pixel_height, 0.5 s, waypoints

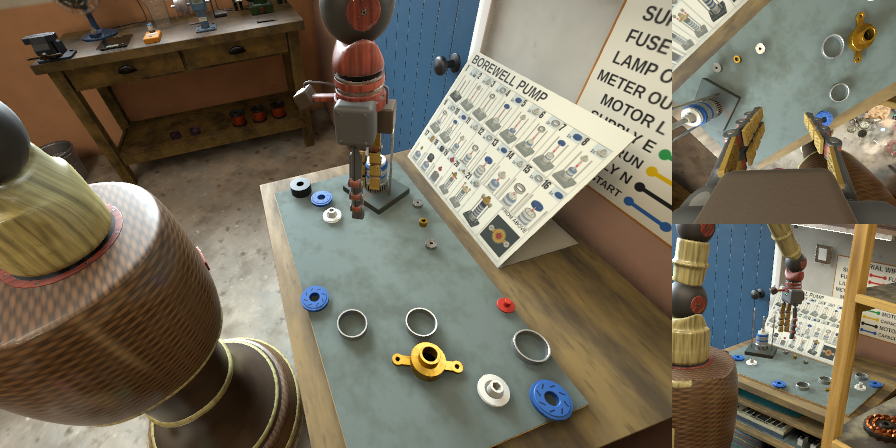R 19 364 420, 1 100 1, -27 1 -96, 67. Base. Camera 555, -5 72 69, 100 8 0

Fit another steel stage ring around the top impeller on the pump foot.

R351309068499498500500 B500500500
